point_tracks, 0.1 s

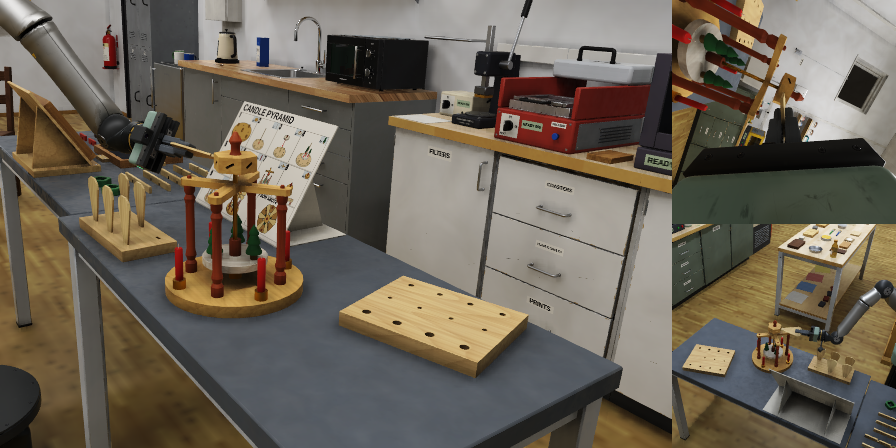R -282 -140 1188, 80 23 -56, 35 -93 12, 3. Base. Camera 494, 5 -95 -31
0: (145.6, 139.2, 1.256)
1: (183.3, 154.6, 1.187)
2: (187.9, 143.4, 1.190)
base: (0.000, 0.000, 0.000)

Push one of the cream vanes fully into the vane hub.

0: (146.7, 139.7, 1.253)
1: (184.9, 154.4, 1.185)
2: (188.9, 144.6, 1.187)
